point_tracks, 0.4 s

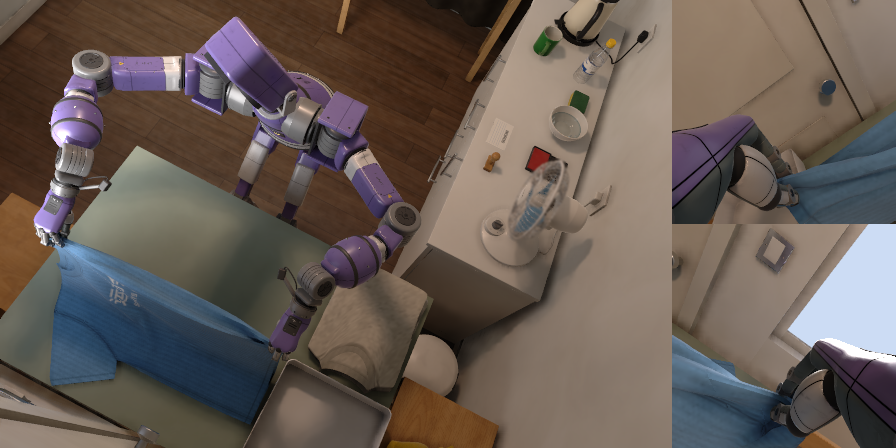R -690 39 1368, -26 57 78, -36 69 -63, 0, tips 18 41 123, 22 55 126, 5 55 125, -12 48 122. L -150 309 1351, -27 58 77, 36 -68 63, 3, tips 15 -34 126, 21 -52 126, 4 -52 127, -13 -47 122. Base. Camera 2426, 16 -39 -91
0: (53.4, 210.3, 1.275)
1: (62.9, 235.7, 1.375)
2: (57.5, 241.3, 1.362)
3: (0.018, 0.041, 0.123)
4: (0.022, 0.055, 0.126)
5: (0.005, 0.055, 0.125)
6: (-0.012, 0.048, 0.122)
10: (284.0, 326.8, 1.258)
11: (276.6, 343.7, 1.358)
12: (272.6, 351.4, 1.343)
13: (0.015, -0.034, 0.126)
14: (0.021, -0.052, 0.126)
15: (0.004, -0.052, 0.127)
16: (-0.013, -0.047, 0.122)
base: (0.000, 0.000, 0.000)

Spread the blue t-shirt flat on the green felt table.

0: (48.0, 211.4, 1.258)
1: (57.5, 237.7, 1.356)
2: (51.9, 243.3, 1.344)
3: (0.020, 0.071, 0.107)
4: (0.019, 0.032, 0.116)
5: (0.005, 0.044, 0.120)
6: (-0.012, 0.048, 0.121)
10: (281.8, 330.2, 1.240)
11: (274.0, 348.2, 1.338)
12: (270.5, 355.0, 1.325)
13: (0.020, -0.077, 0.105)
14: (0.018, -0.029, 0.115)
15: (0.005, -0.041, 0.120)
16: (-0.013, -0.046, 0.122)
